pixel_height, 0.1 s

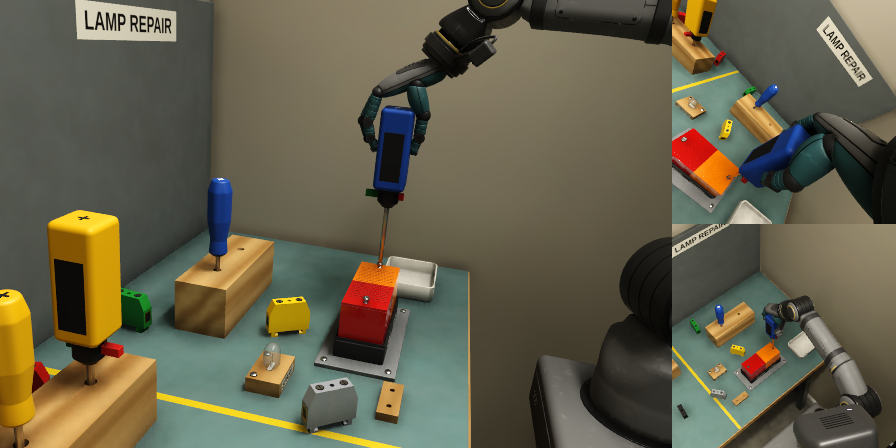R 86 129 737, 2 100 0, -98 1 22, 37, tips 13 12 104, 20 61 105, 6 61 105. Base. Camera 385, 3 32 95, 100 -9 0

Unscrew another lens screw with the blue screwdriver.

R389132270500500500485t501516498i499492499m500493498 B500500500
